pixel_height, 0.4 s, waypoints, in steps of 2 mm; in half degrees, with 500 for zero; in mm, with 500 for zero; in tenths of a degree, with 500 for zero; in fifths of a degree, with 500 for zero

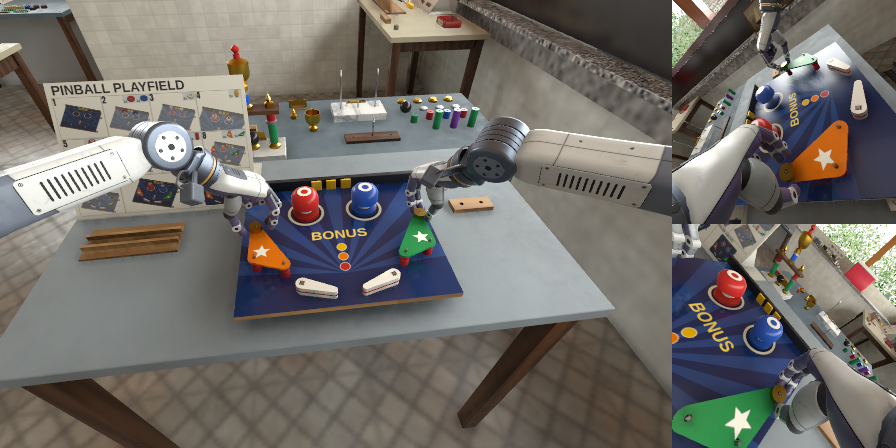R 174 448 505, 0 100 1, -45 0 89, 15, tips 12 30 124, 22 63 126, 6 57 124, -10 43 56, -22 42 51. L -156 446 462, 0 100 0, -89 0 -46, 38, tips 15 -20 124, 24 -73 125, 7 -73 126, -10 -40 66, -21 -39 59. Base. Head -7 44. Camera 1338, 0 69 72, 100 0 0

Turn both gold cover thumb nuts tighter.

R419211445500501501501t500498500i500502500m500502500r500499500l500500500 L254224446500500500532t500516500i500484500m500484499r500500500l500500500 B500500500 E499500
